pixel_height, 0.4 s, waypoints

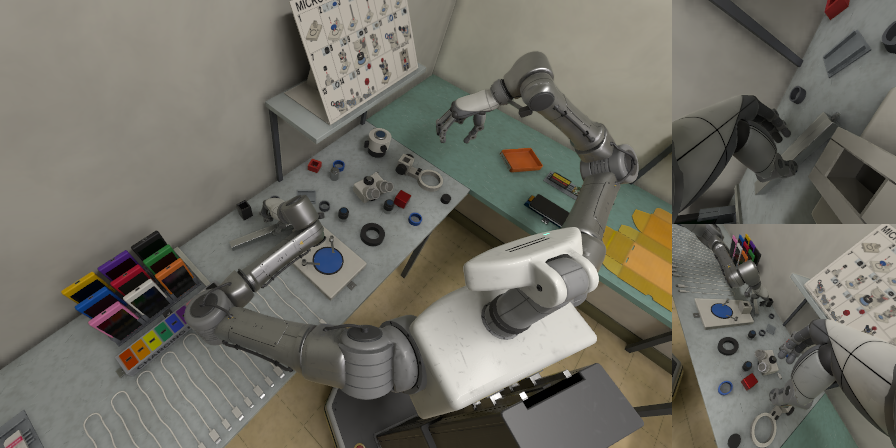R 384 643 735, 0 100 -1, -99 0 14, 50, tips 13 17 134, 26 84 135, 7 84 135, -11 43 71. L -147 949 616, -32 94 -12, 46 4 -89, 39, tips 14 -23 134, 25 -78 135, 6 -78 135, -11 -44 71. Base. Camera 995, 6 83 55, 100 -7 0

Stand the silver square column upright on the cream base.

R455137352500500500501t500500500i500500500m500500500r500500500 L269229021500500500481t502488500i500510500m500510500r500500500
